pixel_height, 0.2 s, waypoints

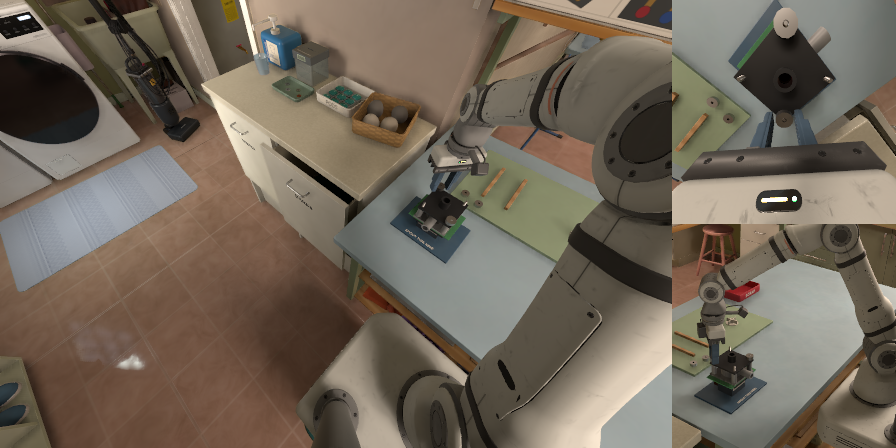R 282 494 431, -1 100 -1, -99 -1 -13, 29. Base. Camera 626, 0 85 53, 100 0 0

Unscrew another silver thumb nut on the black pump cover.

R440184131500501500491 B500500500
